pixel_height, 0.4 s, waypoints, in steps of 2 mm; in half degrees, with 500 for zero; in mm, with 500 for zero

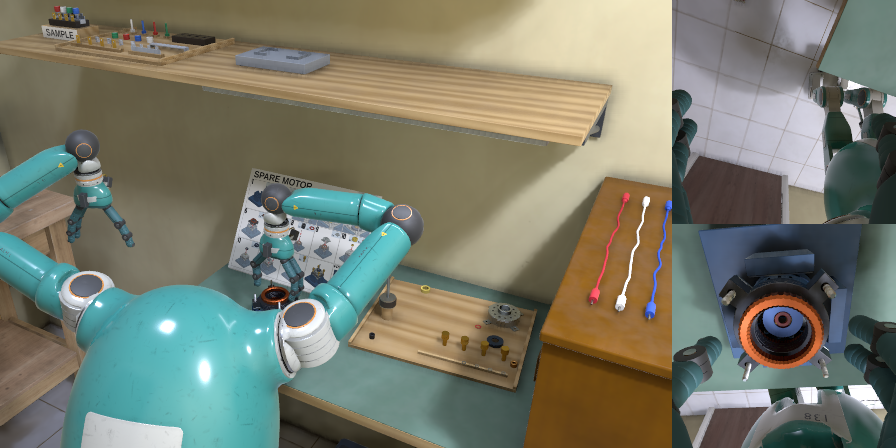R -149 845 1287, -5 100 -6, 87 1 -50, 92, tips 0 -55 145, 12 54 147, -12 54 147. L -565 720 1312, 0 100 0, 98 0 -22, 126, tips 0 75 145, 12 -74 147, -12 -74 147. Camera 1815, 0 46 89, 100 0 0

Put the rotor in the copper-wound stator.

R275285486500500500505t500497501i500503501m500504501 L100237547
